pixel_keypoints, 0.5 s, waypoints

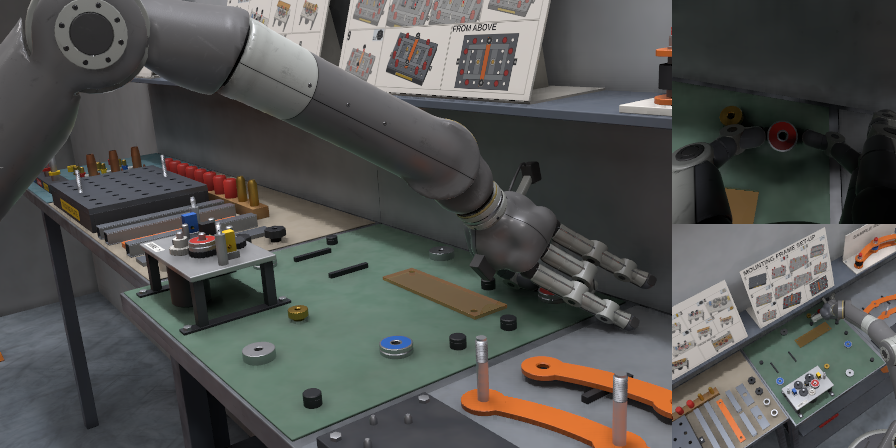R 291 87 983, 63 58 52, 59 8 -80, 45, tips 0 -35 157, 30 118 163, 0 33 160, -30 123 159. Base. Camera 388, -9 -96 -27

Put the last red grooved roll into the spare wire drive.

R672519500700591495733600505t500503500i500507494m500491500r500502498 B500500500
